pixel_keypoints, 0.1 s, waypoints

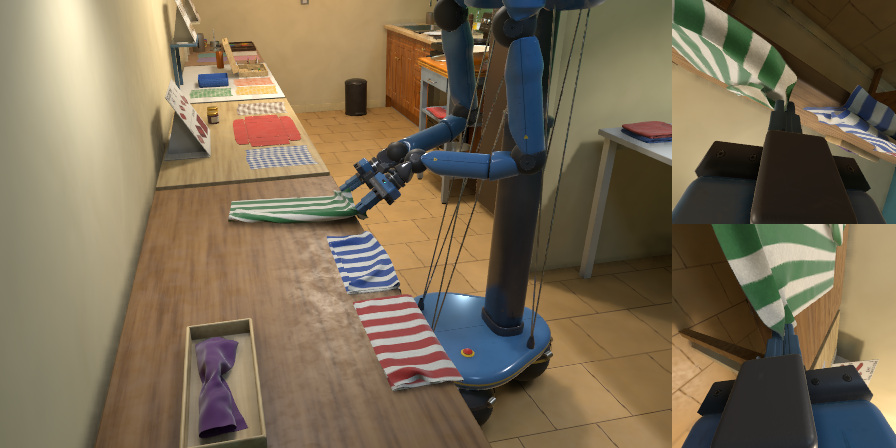R 29 -121 1961, -82 57 7, -53 -72 -45, 5. L 77 -49 1731, -76 64 12, 40 61 -69, 3. Base. Camera 1540, -2 -91 -42

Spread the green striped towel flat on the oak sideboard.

R535418500508449499506444501 L553438500524477502523473498 B501500500
